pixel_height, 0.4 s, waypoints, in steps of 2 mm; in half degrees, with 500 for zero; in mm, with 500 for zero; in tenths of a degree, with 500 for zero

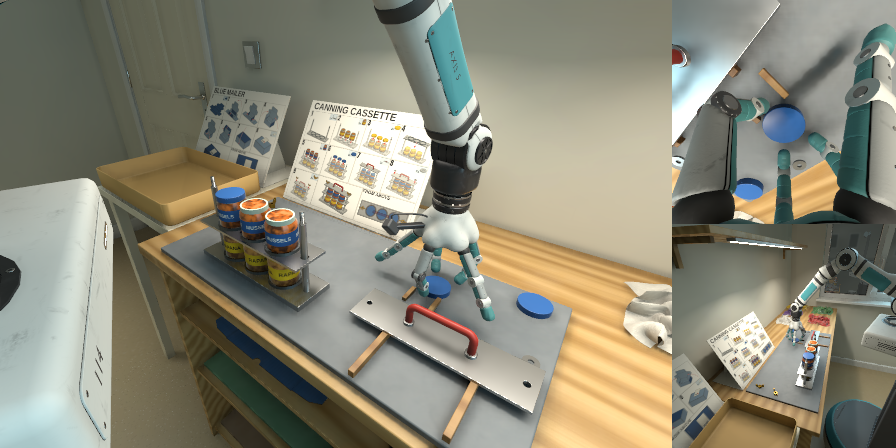R 185 397 504, 0 100 0, 74 0 68, 67, tips 0 -41 147, 110 -36 132, 24 33 147, -24 34 147, -113 -37 129. Base. Camera 1252, 0 48 88, 100 1 0

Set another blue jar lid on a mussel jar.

R436282423500500500499t500502500i504499496m499498500r501498500l500500501 B500500500
